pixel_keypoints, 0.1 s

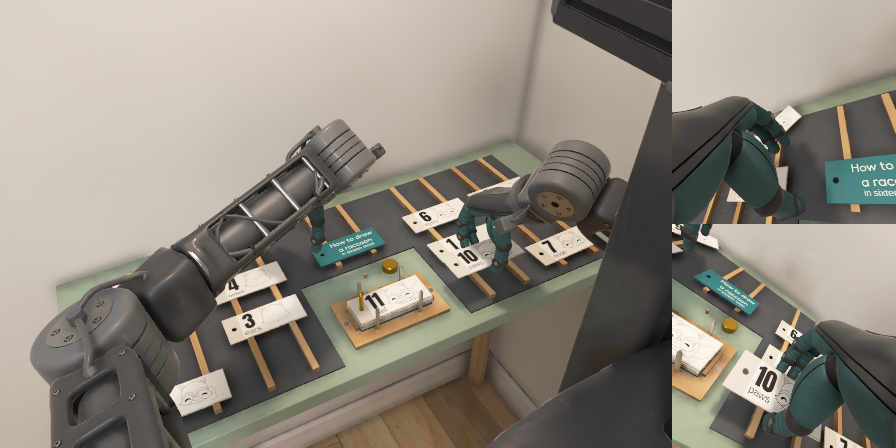R 221 42 840, 4 76 65, -41 -58 70, 48, tips 15 15 125, 24 78 125, 7 78 125, -10 41 63. L -60 18 887, 4 77 64, 77 38 -51, 58, tips 14 -10 124, 24 -83 125, 6 -83 126, -10 -40 66. Base. Camera 1469, -6 -77 -63

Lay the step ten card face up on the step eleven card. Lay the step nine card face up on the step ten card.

R623442473628560477603520474t500502500i500499500m500499500r500500500 L426412535453512539417492526t500501500i500500500m500500500r500500500 B500500500
